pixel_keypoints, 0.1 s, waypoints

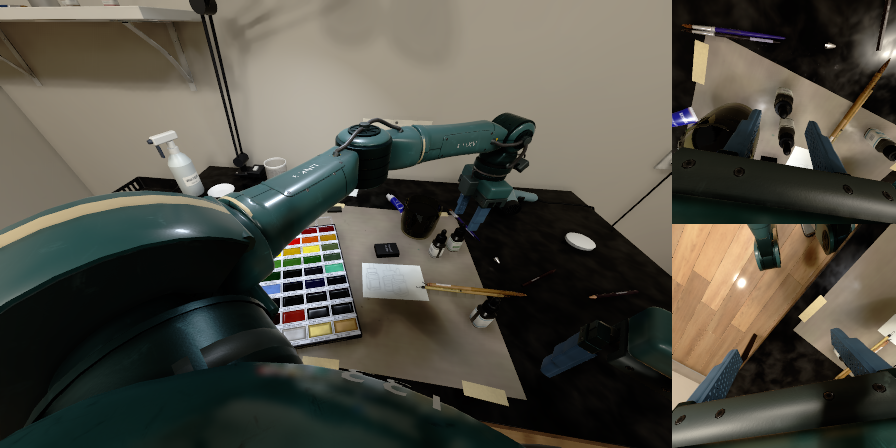R 298 195 232, 0 75 66, -70 -47 54, 110. L 329 -16 564, 0 75 66, 7 66 -75, 55. Base. Head 46 41. Camera 476, 0 -75 -66

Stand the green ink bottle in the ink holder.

R895728501 L650425508636504505621477505 B500500500 E498500
